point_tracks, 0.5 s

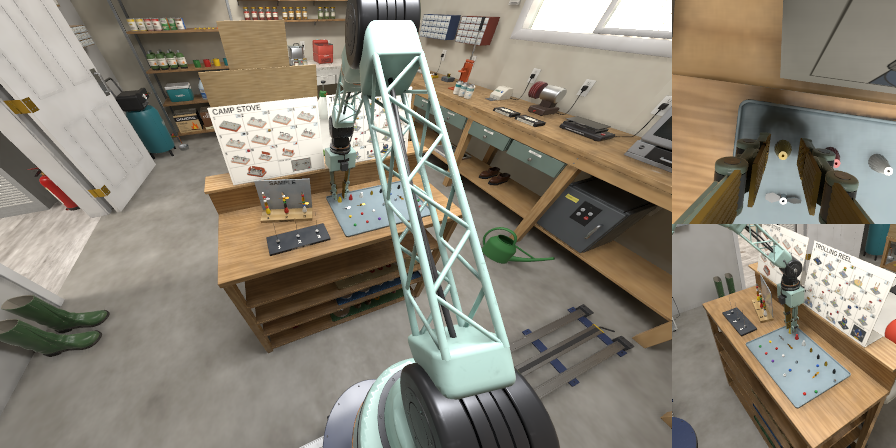R 19 -148 1132, 0 72 70, 94 -24 24, 34. Camera 1583, 0 -71 -70
0: (339.0, 172.9, 1.048)
1: (333.7, 194.8, 1.125)
2: (343.7, 192.6, 1.138)

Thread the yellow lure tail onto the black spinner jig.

0: (338.8, 175.8, 1.058)
1: (333.5, 197.2, 1.135)
2: (343.5, 195.0, 1.148)
